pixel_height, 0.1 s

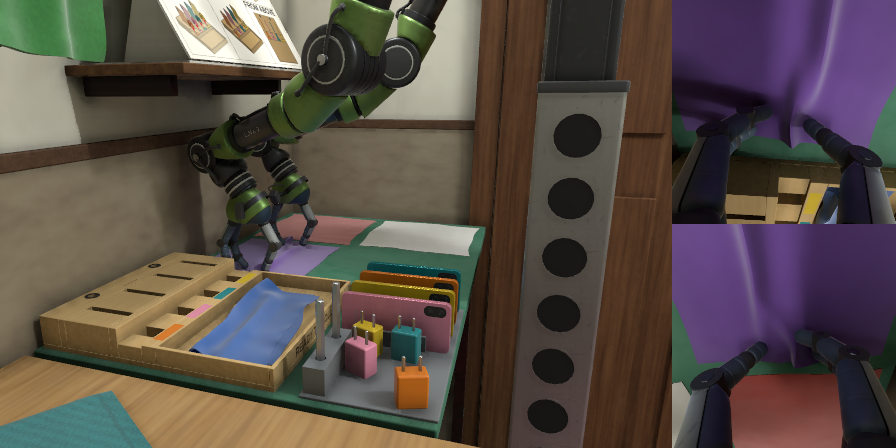R -105 333 1164, 0 100 -1, -95 0 32, 39, tips 0 -27 146, 12 20 147, -12 39 147. L -171 333 981, 0 100 0, 95 0 -32, 42, tips 0 30 145, 12 -21 147, -12 -38 147. Base. Camera 350, 0 25 97, 100 1 0

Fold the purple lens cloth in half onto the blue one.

R291238016500500500496t500501499i500494500m500499500 L251264015500500499498t500500501i500506500m500498500 B500500500
